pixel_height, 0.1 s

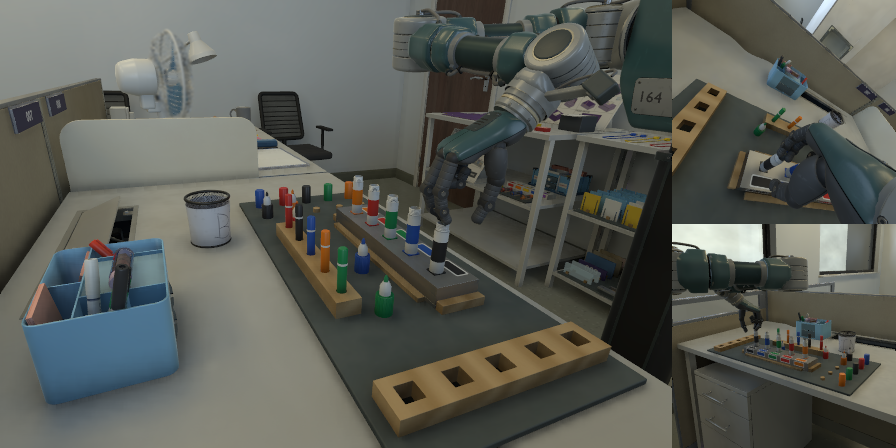R 174 177 503, -3 100 -2, -99 -3 -11, 32, tips 15 23 124, 24 70 125, 6 70 124, -10 40 66, -22 39 59. Base. Camera 304, 1 36 93, 100 -3 0

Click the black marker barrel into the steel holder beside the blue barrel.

R454210131502498496484t501513497i499494499m500494499r500500497l501500497 B500500500
